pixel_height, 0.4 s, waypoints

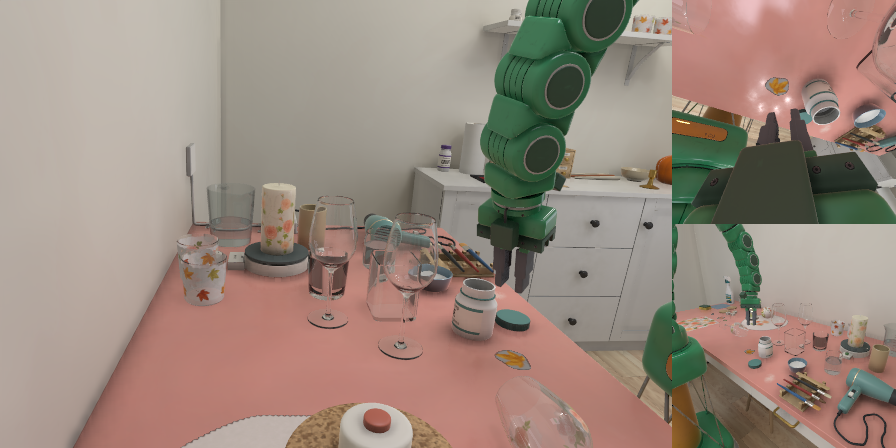R 285 265 665, 19 96 20, -73 0 68, 20. Camera 413, 2 28 96, 100 -7 0

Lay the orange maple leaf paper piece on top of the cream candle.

R513308099499497500500
